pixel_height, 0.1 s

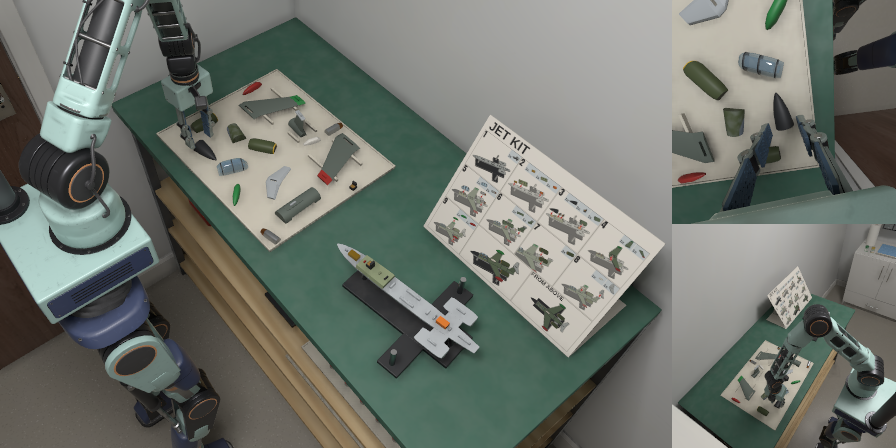R -332 1143 1136, 0 100 0, -69 0 -72, 45. Base. Camera 1203, 0 80 60, 100 0 0

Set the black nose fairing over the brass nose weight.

R198134057500500500500 B500500500
